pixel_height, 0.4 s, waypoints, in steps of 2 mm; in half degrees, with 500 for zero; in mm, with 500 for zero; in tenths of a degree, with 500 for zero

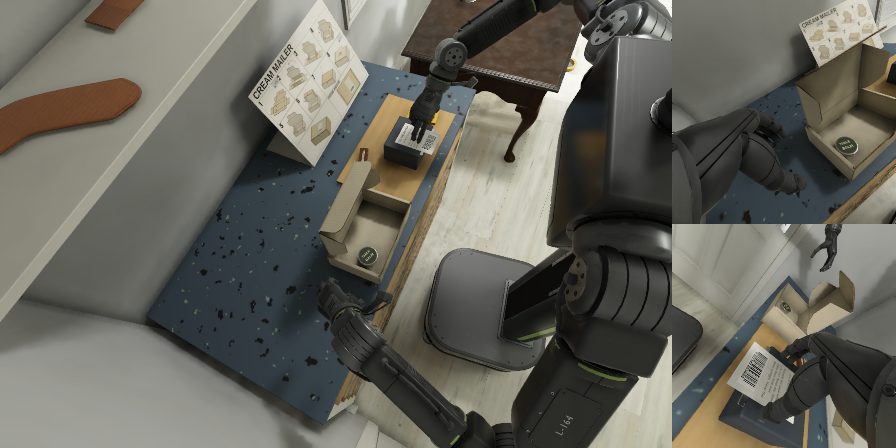R 138 837 652, -9 100 1, -55 -4 -83, 70, tips 13 -2 104, 20 81 106, 5 81 105, -8 33 56, -18 33 50. L -81 756 169, 20 94 28, 81 0 -58, 56, tips 12 -6 105, 18 -74 105, 3 -74 105, -10 -74 102, -24 -76 91. Base. Camera 1759, -13 91 40, 99 14 0

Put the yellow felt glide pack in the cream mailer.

R424099457496476483502t500499500i500500500m500501500r500500500l500500500 L346292501500500500501t500500500i500500500m500500500r500500500l500500501 B500500500
